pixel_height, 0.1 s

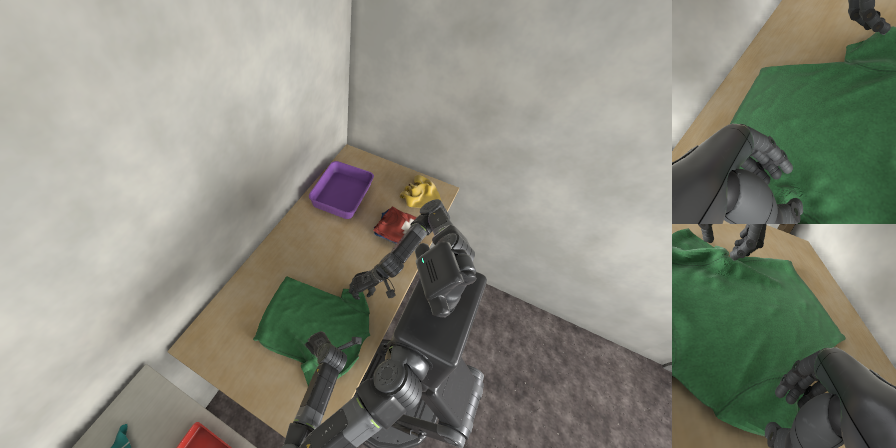R 112 1306 619, 6 100 0, -99 6 -10, 28, tips 15 26 124, 21 69 125, 4 70 125, -13 71 122, -28 73 109. L -43 1302 400, 3 100 -5, 50 -6 -87, 29, tips 15 -26 124, 21 -69 125, 4 -71 125, -12 -71 122, -27 -73 109. Base. Camera 1383, 0 80 60, 100 0 0

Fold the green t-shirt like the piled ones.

R361292077500487503503t500497500i500501500m500500500r500500500l500500500 L318341087502506501503t500503500i500499500m500501500r500500500l500500500 B500500500
